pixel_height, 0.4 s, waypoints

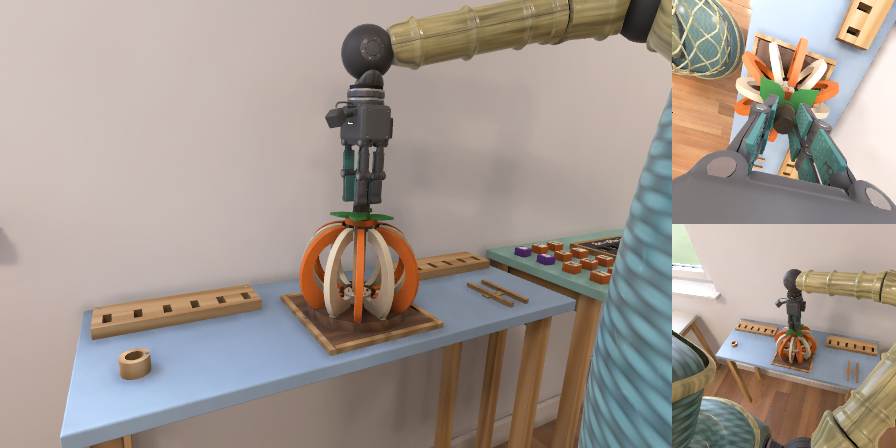R 49 117 716, 0 100 -2, -47 2 88, 26. Camera 348, 1 24 97, 100 -3 0

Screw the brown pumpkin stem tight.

R361191232501600500495
